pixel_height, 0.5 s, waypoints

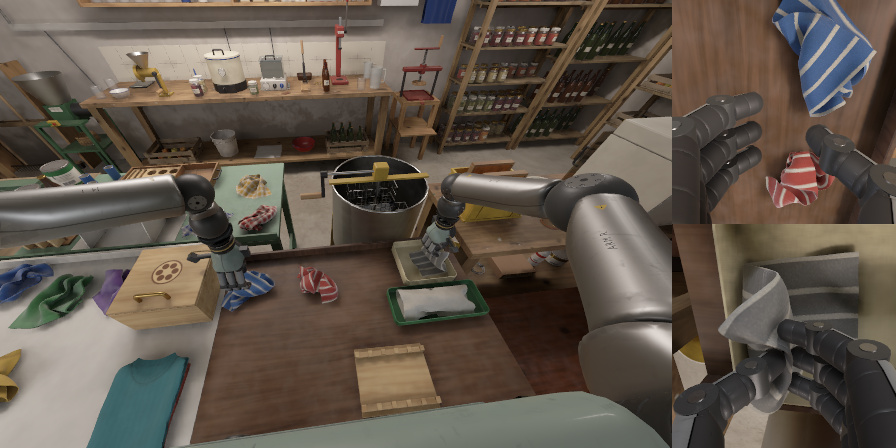R 380 689 517, 12 99 3, -97 13 -21, 1, tips 0 -8 142, 23 5 144, 0 11 147, -23 7 145. L -280 589 342, 0 100 -1, -10 1 99, 32, tips 0 26 145, 23 -24 147, 0 -24 146, -23 -24 147. Base. Camera 775, 0 73 69, 100 0 0

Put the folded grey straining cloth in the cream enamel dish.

R428252068501495494499t500504498i500500500m500494498r500500500 L240276186500499499499t500500500i500500500m500500500r500500500 B500500500
